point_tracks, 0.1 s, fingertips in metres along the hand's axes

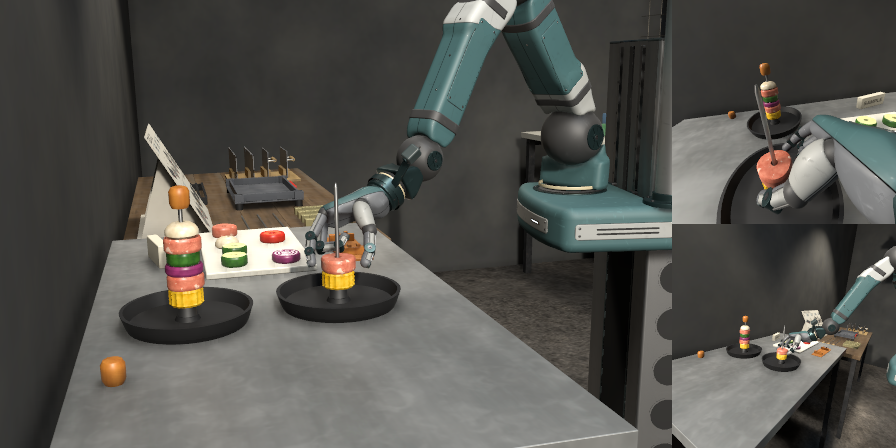R 4 52 1096, -9 81 -58, -99 -1 15, 43, tips 15 7 125, 15 87 126, 6 44 73. Base. Camera 1200, -3 -98 -21
0: (344.4, 193.9, 1.166)
1: (358.8, 258.2, 1.091)
2: (316.3, 257.6, 1.101)
3 thumb: (0.015, 0.007, 0.125)
4 index: (0.015, 0.087, 0.126)
5 middle: (0.006, 0.044, 0.073)
base: (0.000, 0.000, 0.000)

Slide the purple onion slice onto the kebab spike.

0: (343.8, 174.1, 1.159)
1: (358.3, 237.2, 1.085)
2: (315.6, 236.8, 1.094)
3 thumb: (0.015, 0.006, 0.125)
5 middle: (0.006, 0.044, 0.074)
